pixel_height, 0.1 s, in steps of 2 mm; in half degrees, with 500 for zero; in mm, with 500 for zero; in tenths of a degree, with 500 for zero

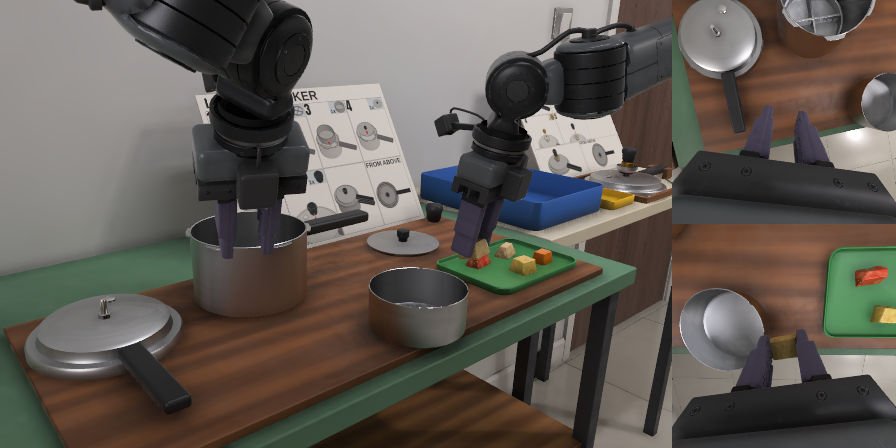R 180 264 739, -15 98 14, 66 0 75, 32. L -88 197 557, -13 90 41, 95 0 30, 28. Base. Camera 1172, 0 31 95, 100 -1 0

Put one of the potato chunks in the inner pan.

R456249454494486493496 L245238488 B500500500
